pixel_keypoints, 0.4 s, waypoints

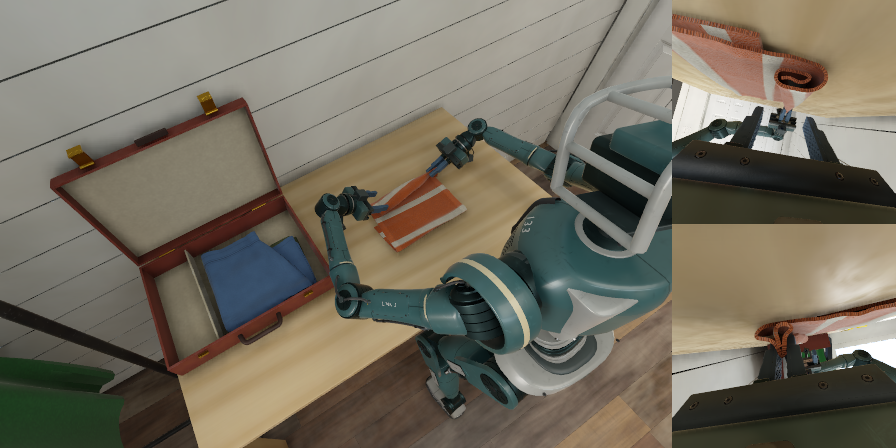R 341 -186 1247, -71 66 26, 48 71 -51, 9. L 140 -76 1145, 80 -12 59, -48 -71 51, 56. Base. Camera 1006, -9 -54 -84

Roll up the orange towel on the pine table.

R620386500592418498595424502 L517470515540456511551476516 B500500500
